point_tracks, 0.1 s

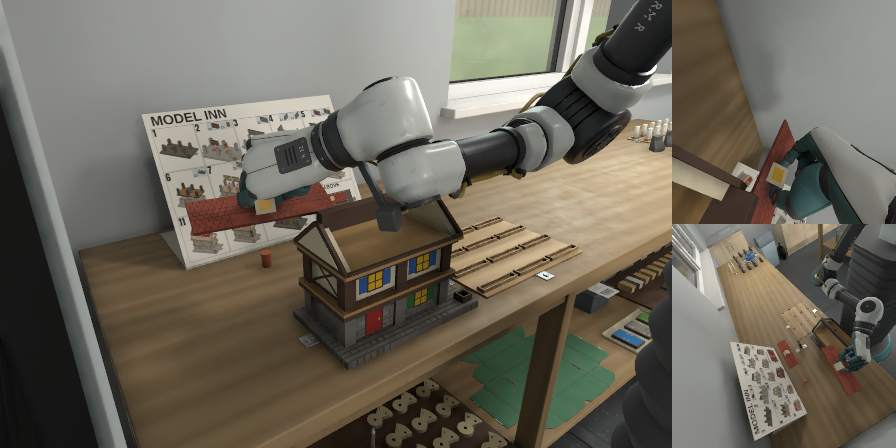R -98 -34 608, -34 24 91, -91 17 -38, 13, tips 15 27 124, 15 66 125, 7 44 67, -10 41 60, -22 40 54. Base. Camera 400, -2 -92 -40
0: (283.6, 167.0, 0.499)
1: (274.7, 196.6, 0.615)
2: (251.0, 200.2, 0.602)
3: (0.015, 0.027, 0.124)
4: (0.015, 0.066, 0.125)
5: (0.007, 0.044, 0.067)
6: (-0.010, 0.041, 0.060)
7: (-0.022, 0.040, 0.054)
base: (0.000, 0.000, 0.000)

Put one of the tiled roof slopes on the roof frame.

0: (311.8, 147.8, 0.482)
1: (289.2, 178.8, 0.595)
2: (274.9, 180.7, 0.587)
3: (0.015, 0.031, 0.124)
4: (0.016, 0.061, 0.124)
6: (-0.010, 0.041, 0.059)
7: (-0.021, 0.040, 0.054)
